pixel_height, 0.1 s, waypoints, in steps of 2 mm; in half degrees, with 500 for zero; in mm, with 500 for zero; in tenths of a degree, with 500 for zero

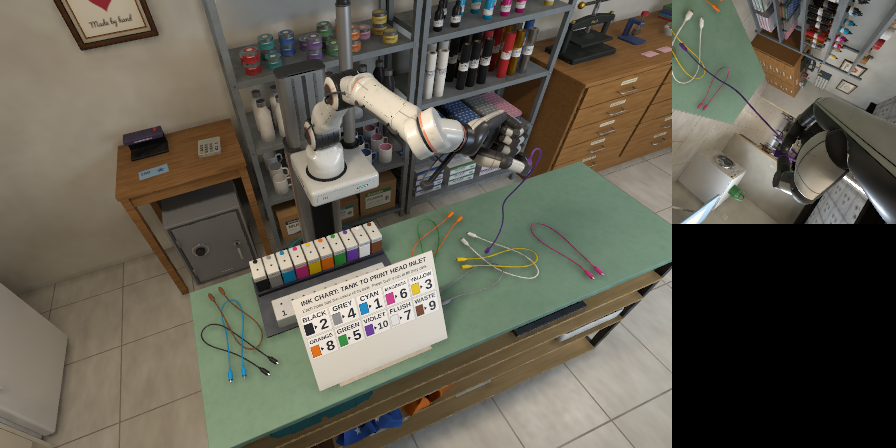R 410 566 690, 89 32 -33, 27 21 94, 0, tips 23 53 155, 27 79 158, 9 64 89, -14 61 79, -32 60 72. Base. Camera 1960, -5 73 69, 100 7 0

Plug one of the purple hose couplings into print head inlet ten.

R531166697500501499500t504526485i504476484m500500500r500500499l500500501 B500499500
